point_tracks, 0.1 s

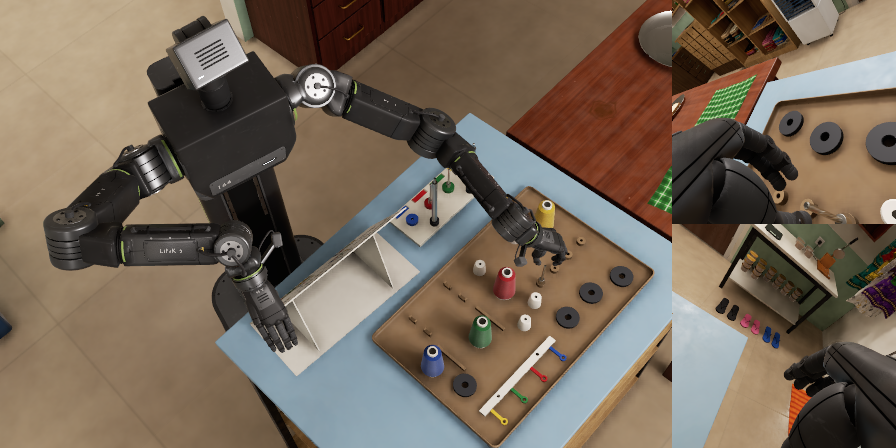R -108 190 1466, 10 53 84, 49 71 -50, 81, tips 13 -10 103, 18 89 104, 3 90 105, -11 90 102, -24 88 86. L 506 89 1821, 10 53 84, -99 12 5, 25, tips 13 -21 105, 20 -58 105, 5 -59 106, -9 -34 55, -18 -32 49. Base. Camera 1763, -11 -53 -84
0: (268.2, 293.6, 1.365)
1: (267.6, 301.6, 1.491)
2: (291.4, 341.9, 1.441)
3: (0.013, -0.010, 0.103)
4: (0.018, 0.089, 0.104)
5: (0.003, 0.090, 0.105)
6: (-0.011, 0.090, 0.102)
7: (-0.024, 0.088, 0.086)
10: (552.8, 234.1, 1.720)
11: (536.4, 261.1, 1.822)
12: (555.2, 258.9, 1.820)
13: (0.013, -0.021, 0.105)
14: (0.020, -0.058, 0.105)
15: (0.005, -0.059, 0.106)
16: (-0.009, -0.034, 0.055)
17: (-0.018, -0.032, 0.049)
base: (0.000, 0.000, 0.000)

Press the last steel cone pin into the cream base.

0: (268.3, 293.6, 1.365)
1: (267.7, 301.7, 1.491)
2: (291.5, 342.0, 1.441)
10: (551.2, 239.4, 1.741)
11: (534.9, 265.9, 1.843)
12: (553.6, 263.6, 1.841)
